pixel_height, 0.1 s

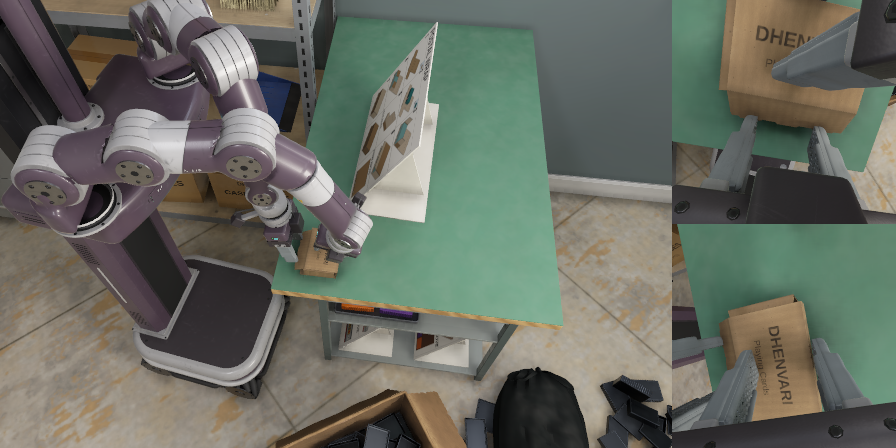R -33 994 613, -20 91 37, 95 27 -15, 52. L -121 1006 625, 18 98 -2, -14 1 -99, 50. Base. Camera 1035, -2 83 56, 100 2 0

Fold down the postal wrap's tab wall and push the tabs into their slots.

R330247040500500500499 L294247023500500502500 B500500500
